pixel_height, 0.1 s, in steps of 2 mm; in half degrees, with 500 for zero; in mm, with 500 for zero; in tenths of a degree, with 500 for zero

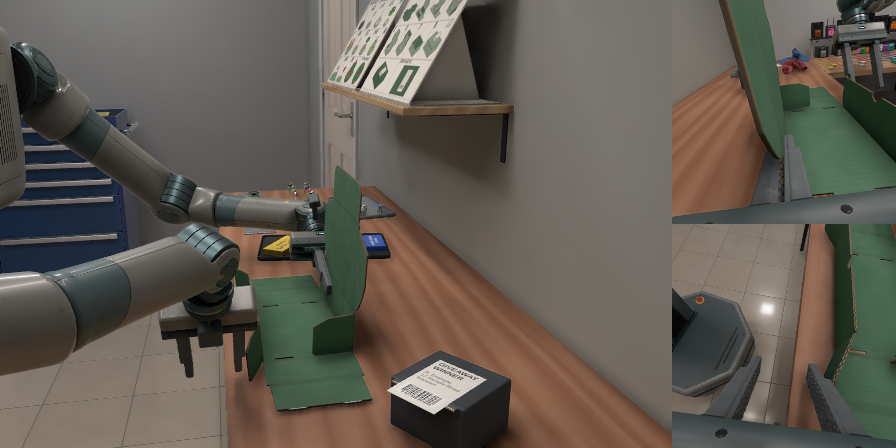R -190 465 861, -10 85 52, 98 -1 21, 62. L -11 449 1143, 18 30 -94, -98 -5 -20, 3. Base. Camera 1298, 0 27 96, 100 1 0

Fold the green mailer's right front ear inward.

R242369413499500501500 L331286424499500499498
